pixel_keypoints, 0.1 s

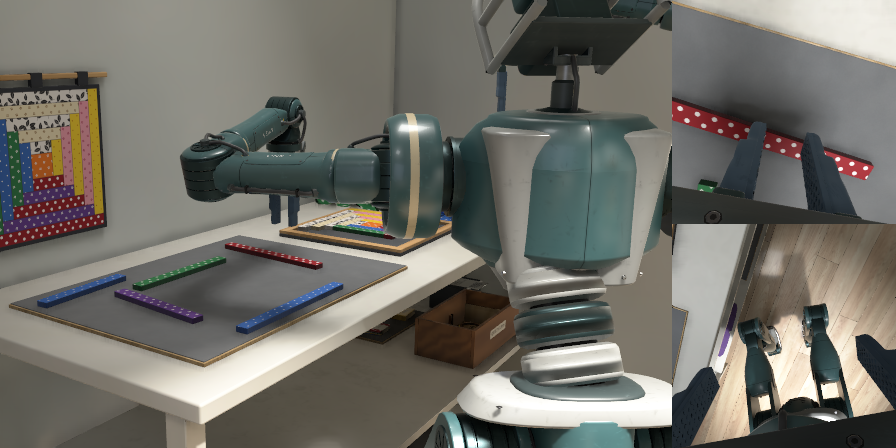R 360 -212 1421, -1 97 22, 100 1 2, 110. L -102 -10 1550, -1 97 23, 86 13 -50, 30. Base. Camera 419, 1 -97 -22

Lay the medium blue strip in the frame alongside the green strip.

R701223500661324500731325500 L423404477434498477413494477
